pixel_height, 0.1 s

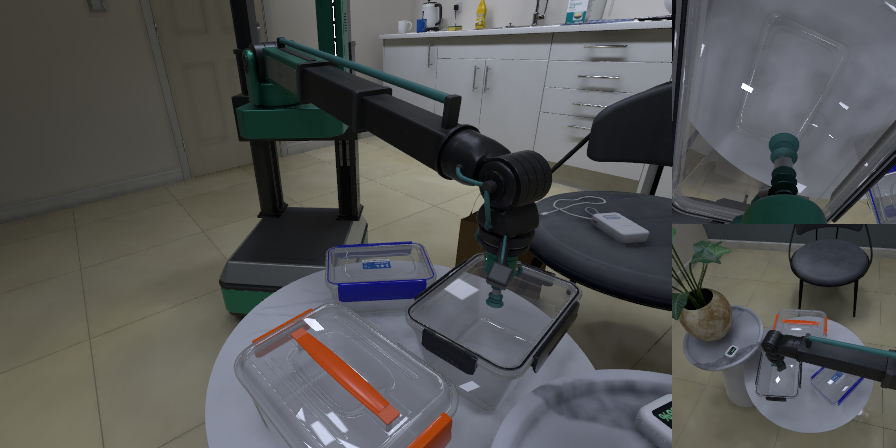R 214 373 459, 0 100 0, -98 0 19, 0. Camera 491, -3 44 90, 100 6 0

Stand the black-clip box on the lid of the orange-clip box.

R496285148500500500500
